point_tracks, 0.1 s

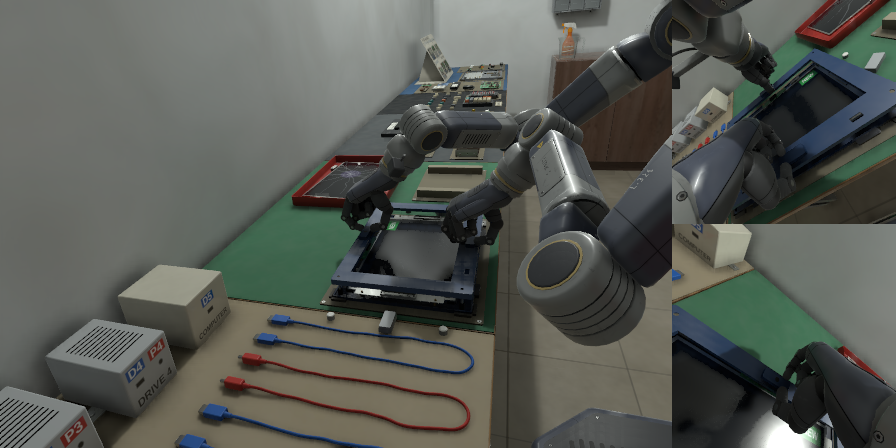R 64 17 910, 10 90 42, -94 -6 34, 4, tips 18 33 107, 18 59 108, 6 45 63, -10 42 56, -22 42 51. L 244 42 813, 10 90 43, 94 6 -35, 4, tips 18 -33 107, 19 -59 108, 6 -45 63, -10 -42 56, -22 -41 51. Base. Camera 444, -10 -90 -42
0: (362.3, 175.6, 0.859)
1: (372.2, 231.5, 0.906)
2: (360.9, 230.7, 0.914)
3: (0.018, 0.033, 0.107)
4: (0.018, 0.059, 0.108)
5: (0.006, 0.045, 0.063)
6: (-0.010, 0.042, 0.056)
7: (-0.022, 0.042, 0.051)
10: (470.2, 184.3, 0.762)
11: (475.3, 246.2, 0.809)
12: (461.5, 245.2, 0.818)
13: (0.018, -0.033, 0.107)
14: (0.019, -0.059, 0.108)
15: (0.006, -0.045, 0.063)
16: (-0.010, -0.042, 0.056)
17: (-0.022, -0.041, 0.051)
base: (0.000, 0.000, 0.000)

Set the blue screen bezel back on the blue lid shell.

0: (362.9, 181.6, 0.863)
1: (371.8, 236.8, 0.910)
2: (362.5, 236.2, 0.917)
3: (0.020, 0.050, 0.097)
4: (0.022, 0.044, 0.098)
6: (-0.010, 0.043, 0.056)
10: (470.1, 191.2, 0.767)
11: (474.1, 252.3, 0.815)
12: (462.8, 251.4, 0.822)
13: (0.020, -0.049, 0.098)
14: (0.022, -0.044, 0.098)
16: (-0.010, -0.042, 0.057)
17: (-0.021, -0.040, 0.052)
